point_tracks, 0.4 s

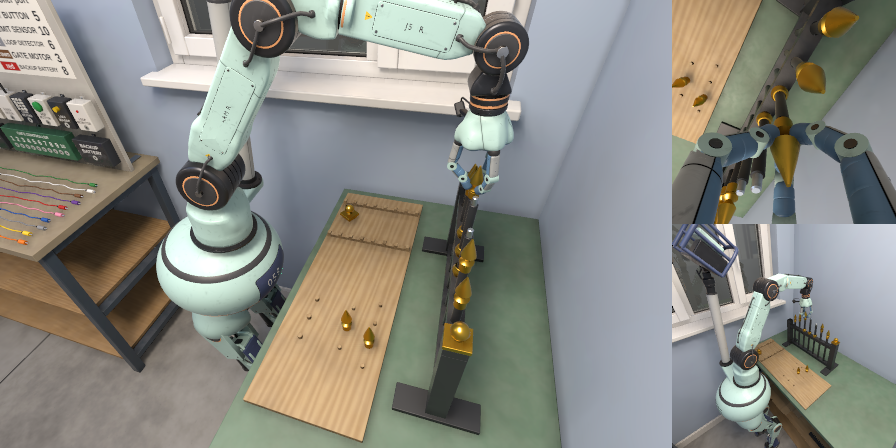R 269 -78 704, 12 76 64, 95 11 -30, 12, tips 0 -13 146, 13 7 146, -12 7 147. Base. Camera 787, -5 -74 -67
0: (484.0, 124.4, 0.627)
1: (466.3, 181.8, 0.709)
2: (483.7, 183.1, 0.699)
3: (0.000, -0.013, 0.146)
4: (0.013, 0.007, 0.146)
5: (-0.012, 0.007, 0.147)
base: (0.000, 0.000, 0.000)

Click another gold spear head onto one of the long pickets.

0: (482.8, 130.8, 0.634)
1: (468.3, 187.1, 0.715)
2: (479.5, 188.0, 0.709)
3: (0.000, 0.001, 0.139)
4: (-0.008, -0.003, 0.132)
5: (0.008, -0.005, 0.133)
